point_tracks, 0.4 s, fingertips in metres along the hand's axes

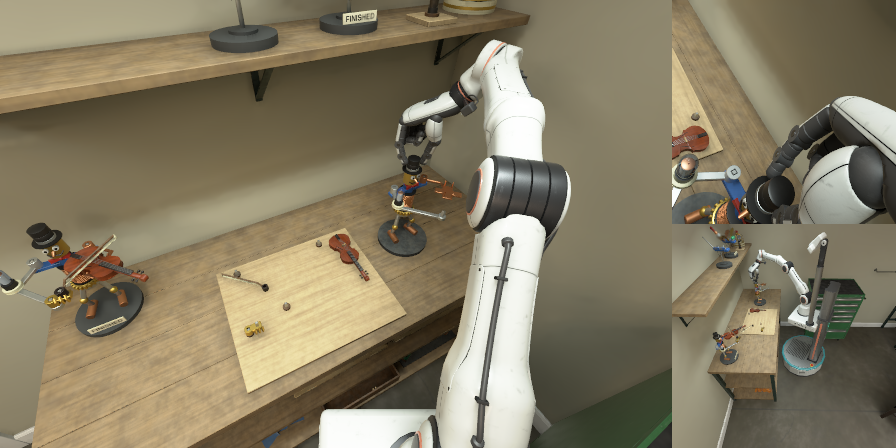R 222 -187 867, 1 72 70, -86 -35 38, 11, tips 7 43 177, 35 86 178, 10 63 98, -14 59 89, -31 57 80. Base. Head 0 45. Camera 803, 0 -70 -71
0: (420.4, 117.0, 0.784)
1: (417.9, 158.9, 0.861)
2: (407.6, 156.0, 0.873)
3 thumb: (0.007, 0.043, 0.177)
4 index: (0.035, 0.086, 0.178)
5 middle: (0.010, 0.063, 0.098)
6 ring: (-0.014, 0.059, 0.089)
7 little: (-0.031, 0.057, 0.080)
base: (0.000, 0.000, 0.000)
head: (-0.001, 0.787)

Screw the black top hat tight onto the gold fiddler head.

0: (420.5, 117.0, 0.783)
1: (416.4, 158.4, 0.863)
2: (409.4, 156.5, 0.871)
3 thumb: (0.025, 0.051, 0.174)
4 index: (0.024, 0.079, 0.175)
5 middle: (0.010, 0.063, 0.097)
6 ring: (-0.014, 0.059, 0.088)
7 little: (-0.030, 0.057, 0.080)
